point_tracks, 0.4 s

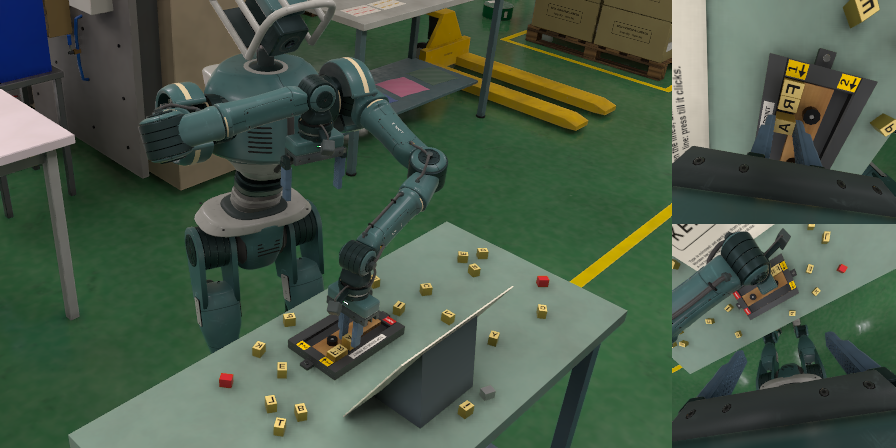R -48 -75 1643, -5 85 52, -86 23 -46, 110. L 30 247 1733, -7 85 52, -72 -40 56, 25. Base. Camera 1163, 6 -85 -52
0: (314.1, 134.2, 1.580)
1: (338.6, 180.6, 1.673)
2: (283.9, 193.6, 1.613)
10: (353.0, 291.8, 1.670)
11: (341.1, 331.0, 1.746)
12: (356.3, 341.0, 1.720)
base: (0.000, 0.000, 0.000)

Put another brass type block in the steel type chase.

0: (314.0, 134.1, 1.580)
1: (338.5, 180.5, 1.673)
2: (283.8, 193.6, 1.613)
10: (352.7, 293.7, 1.671)
11: (342.3, 333.9, 1.744)
12: (354.6, 342.0, 1.723)
